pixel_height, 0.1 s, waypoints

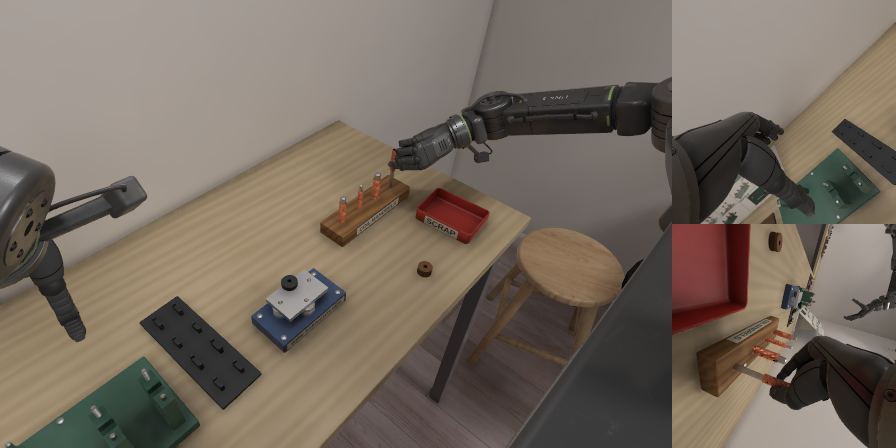R 130 525 733, -74 51 44, -51 -1 -86, 2, tips 14 28 104, 13 49 105, 5 37 57, -8 35 51, -18 34 46. L -241 322 243, 0 100 0, 70 0 -72, 81, tips 13 10 103, 18 -89 104, 3 -90 105, -11 -90 102, -24 -88 86. Camera 620, 1 69 72, 100 -2 0

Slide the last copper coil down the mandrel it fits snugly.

R393168076500500500498t501505499i501495498m500500500r500499501l500500500 L051294298500500500500
